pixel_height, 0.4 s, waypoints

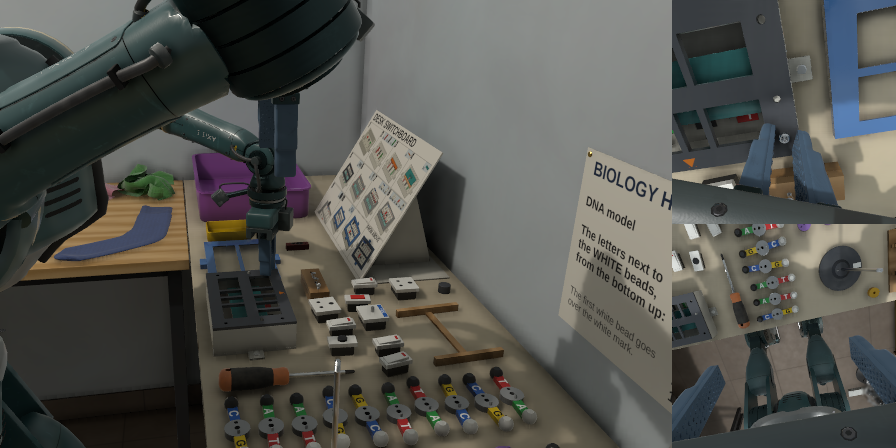R -58 173 681, 0 100 0, 24 0 -97, 110. L -109 498 1093, 0 100 -1, 16 0 99, 17. Base. Camera 562, 1 35 94, 100 -4 0

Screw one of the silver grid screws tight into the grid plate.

L266265063500474500497 B500500500
